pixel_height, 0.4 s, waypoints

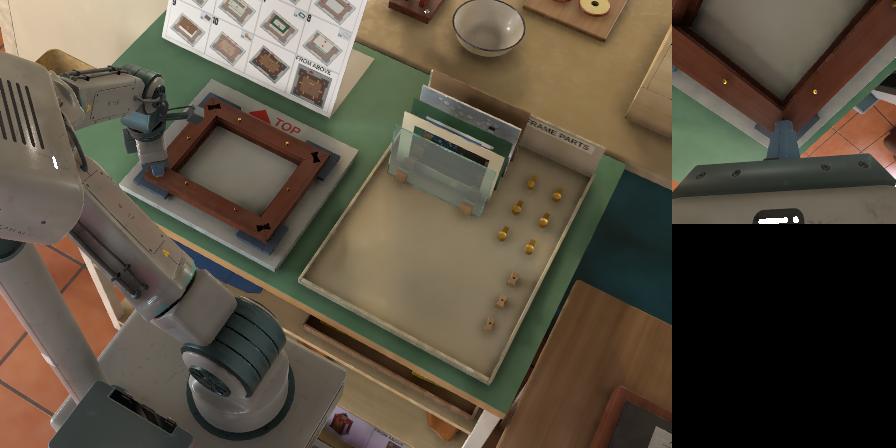R -282 1270 892, 0 100 0, 26 0 -97, 0. Base. Camera 1319, 3 85 52, 100 -4 0

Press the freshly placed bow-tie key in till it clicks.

R159165061500499499501 B501500500
